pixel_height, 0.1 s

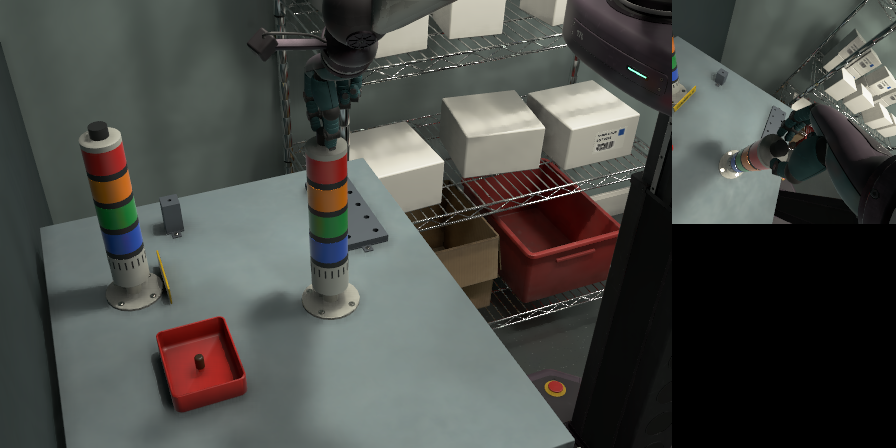R -22 533 906, 1 100 -1, -24 1 97, 34, tips 15 22 124, 23 71 125, 6 72 125, -10 40 66, -21 39 59. Base. Camera 833, -1 60 80, 100 2 0

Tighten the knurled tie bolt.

R325129300500432501500t500500500i500500500m499501500r500500500l500500500 B500500500
